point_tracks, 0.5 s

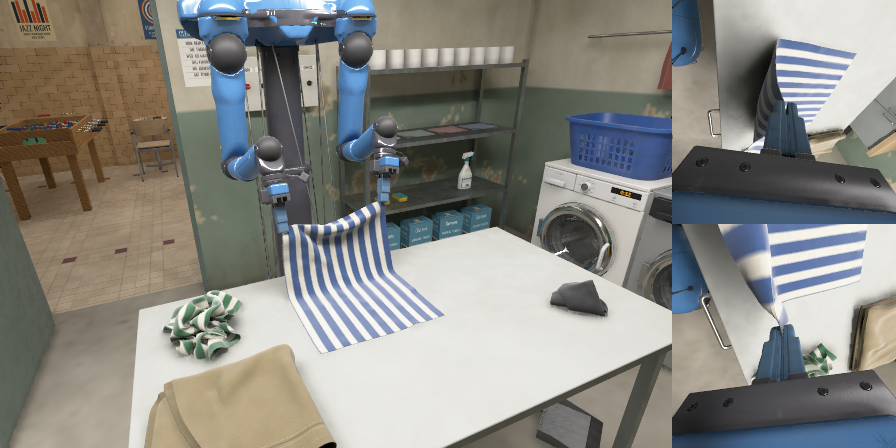R -150 12 1102, 17 98 7, 39 0 -92, 3. L 147 -80 1218, -4 100 -6, 44 -4 -90, 2. Base. Camera 1476, -3 -92 -39
0: (274.0, 185.3, 1.093)
1: (280.7, 227.4, 1.112)
2: (282.8, 227.4, 1.091)
10: (383.4, 159.4, 1.225)
11: (384.1, 197.1, 1.208)
12: (380.2, 197.8, 1.228)
base: (0.000, 0.000, 0.000)

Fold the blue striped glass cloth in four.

0: (274.0, 185.5, 1.094)
1: (280.5, 227.5, 1.113)
2: (282.6, 227.7, 1.093)
10: (383.3, 159.9, 1.226)
11: (383.8, 197.6, 1.211)
12: (380.3, 198.1, 1.229)
